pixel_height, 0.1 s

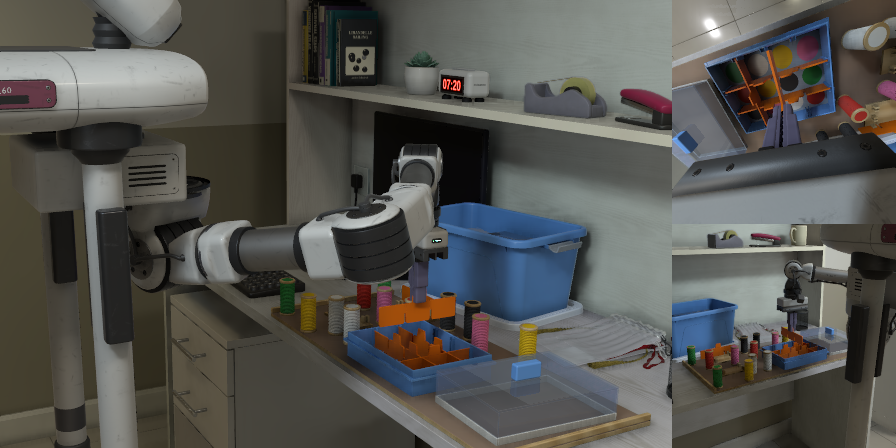R 144 445 1470, 1 100 0, -42 0 91, 2. Base. Camera 579, 0 22 98, 100 -1 0

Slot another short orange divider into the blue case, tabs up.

R417305117500492501502 B500500500
